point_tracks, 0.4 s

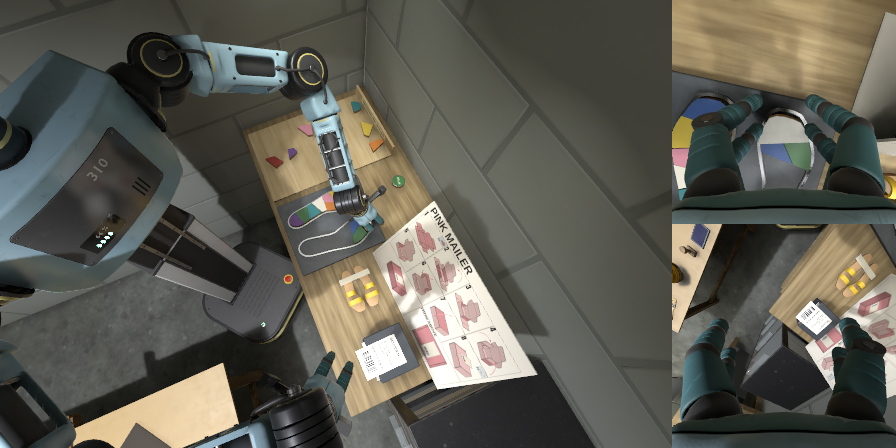R -22 305 546, 5 36 93, 45 -84 30, 112, tips 19 -66 131, 19 66 131, -19 66 131, -19 -66 131. L 106 -26 992, 33 16 93, 57 75 -33, 44, tips 19 30 131, 19 -30 131, -19 -32 131, -19 32 131. Base. Camera 975, -5 -36 -93
0: (314.9, 410.5, 0.435)
1: (304.3, 436.3, 0.526)
2: (339.0, 360.3, 0.566)
3: (0.019, -0.066, 0.131)
4: (0.019, 0.066, 0.131)
5: (-0.019, 0.066, 0.131)
6: (-0.019, -0.066, 0.131)
10: (358.7, 207.2, 0.880)
11: (374.5, 222.5, 0.982)
12: (362.4, 207.6, 1.003)
13: (0.019, 0.030, 0.131)
14: (0.019, -0.030, 0.131)
15: (-0.019, -0.032, 0.131)
16: (-0.019, 0.032, 0.131)
base: (0.000, 0.000, 0.000)

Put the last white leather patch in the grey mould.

0: (314.7, 410.6, 0.435)
1: (304.2, 436.4, 0.526)
2: (338.9, 360.4, 0.566)
10: (359.4, 208.6, 0.887)
11: (375.0, 223.7, 0.989)
12: (363.1, 208.8, 1.010)
15: (-0.019, -0.019, 0.129)
16: (-0.019, 0.020, 0.129)
base: (0.000, 0.000, -0.001)
